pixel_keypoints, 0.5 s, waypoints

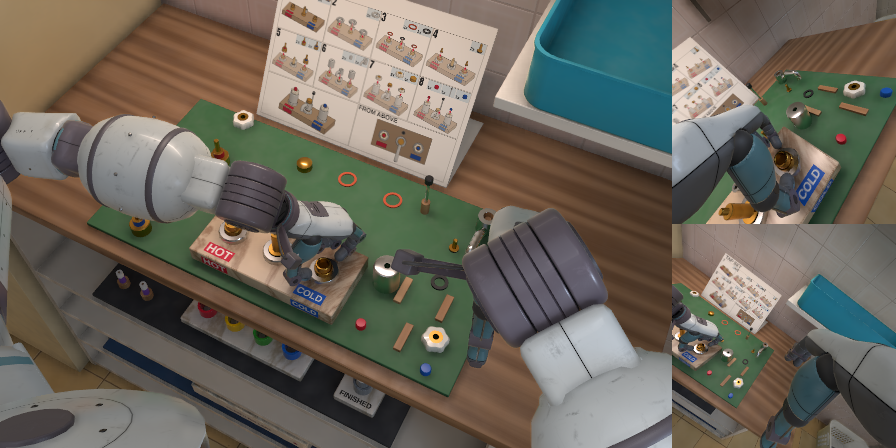R 176 80 783, 1 60 80, 39 -74 54, 119, tips 21 -14 152, 30 130 154, 6 130 155. L -22 71 1186, -6 64 76, -81 42 -41, 30, tips 25 -23 135, 25 -91 135, 9 -55 79. Base. Camera 1043, -1 -60 -80

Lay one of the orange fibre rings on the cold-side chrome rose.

R680511500 L508435492489520492516499494t499502503i499496505m500500513 B501500500
